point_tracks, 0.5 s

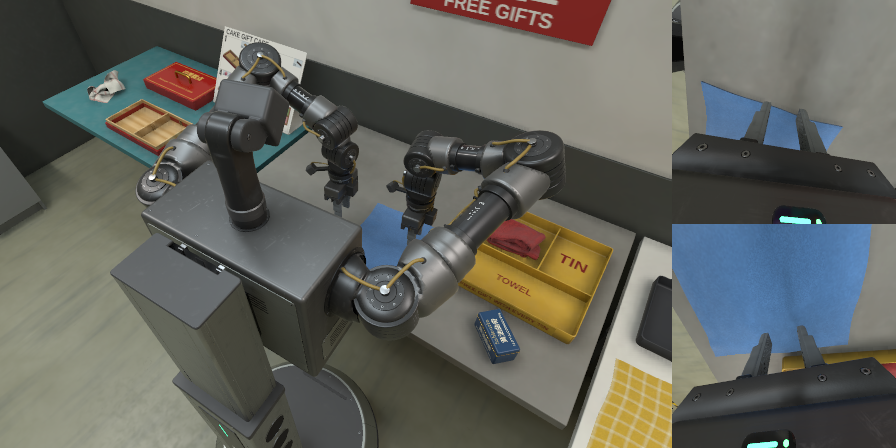R 213 33 1160, 4 68 74, 49 -65 57, 37. L 18 -45 1241, 4 68 73, 49 -65 58, 36. Base. Camera 979, -4 -67 -74
0: (418.2, 203.9, 1.072)
1: (409.5, 242.4, 1.144)
2: (417.6, 228.3, 1.176)
10: (340.1, 176.3, 1.153)
11: (345.8, 201.6, 1.257)
12: (336.4, 213.9, 1.224)
base: (0.000, 0.000, 0.000)

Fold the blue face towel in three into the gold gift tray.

0: (418.4, 205.1, 1.065)
1: (409.6, 243.5, 1.138)
2: (417.8, 229.3, 1.170)
10: (339.9, 177.4, 1.146)
11: (345.7, 202.4, 1.251)
12: (336.3, 214.9, 1.218)
base: (-0.051, 0.003, -0.123)
